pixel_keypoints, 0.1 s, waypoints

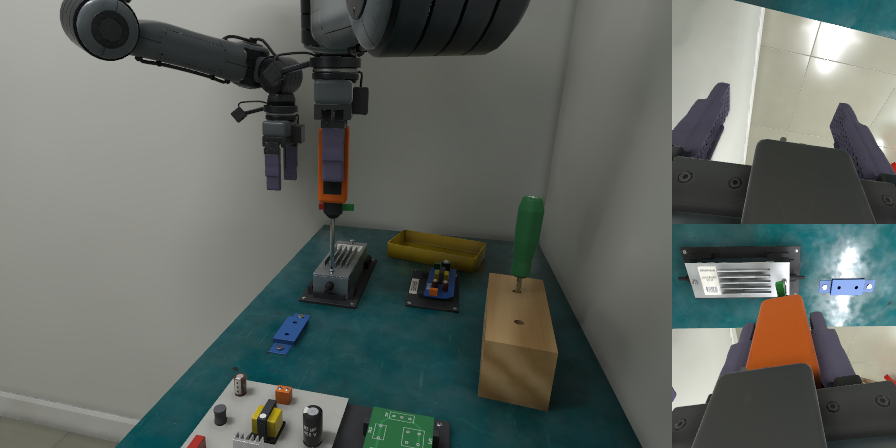R -2 -79 665, -1 95 30, -7 30 -95, 46. L -113 -95 971, -1 95 30, -22 29 -93, 94. Base. Camera 326, 2 -95 -30

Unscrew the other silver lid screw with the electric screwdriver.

R499294501499418495497429509 L445345500 B500500500
